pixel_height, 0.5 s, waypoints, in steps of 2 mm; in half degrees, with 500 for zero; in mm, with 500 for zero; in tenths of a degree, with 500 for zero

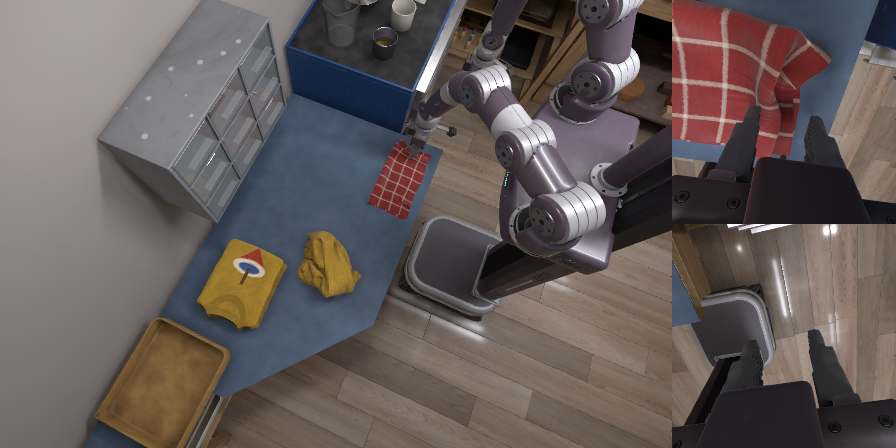R 447 1034 846, -1 100 1, 42 0 91, 44. L 286 1155 689, 0 100 0, 42 0 91, 43. Base. Camera 1957, 0 94 33, 100 0 0

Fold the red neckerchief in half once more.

R467087461 L417149406498500500501
